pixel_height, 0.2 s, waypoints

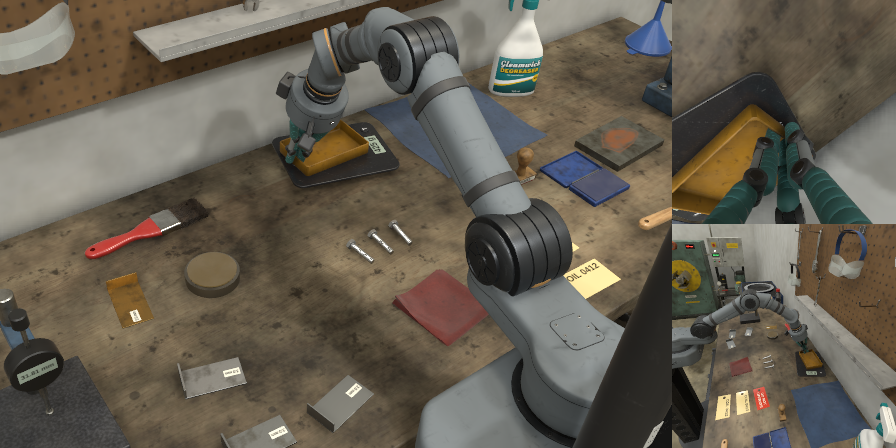R -38 876 1201, -22 93 30, -81 0 -59, 7. Base. Camera 917, 3 66 75, 100 -5 0

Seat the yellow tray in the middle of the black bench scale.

R295154041500500500522 B500500500
